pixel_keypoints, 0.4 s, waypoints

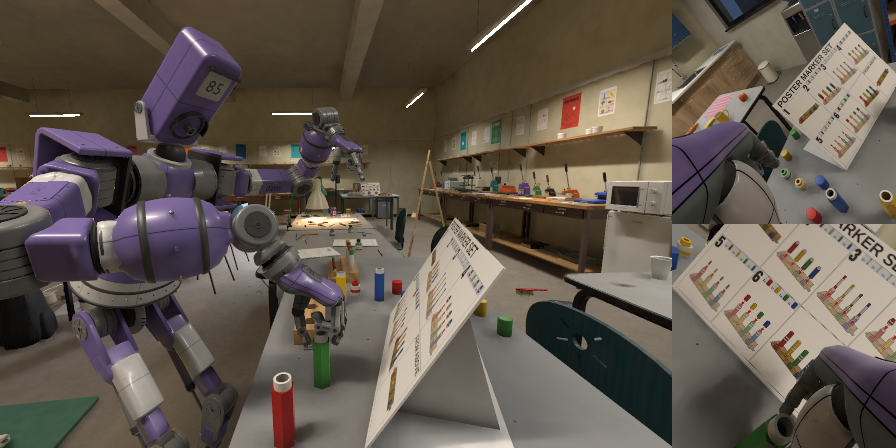R -25 197 519, 1 99 15, 100 -1 0, 21, tips 15 21 124, 15 71 125, 6 43 74, -10 40 66. L 35 -145 934, 1 99 15, -75 -9 65, 72, tips 15 12 123, 15 -105 124, 6 -43 75, -10 -40 67. Base. Camera 1181, -1 -99 -15

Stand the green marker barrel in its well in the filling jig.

R483573502476673502493672502t500508500i500494500m500500500r500500500 L510371500500430497521429503t500500500i501500500m500500500r500500500
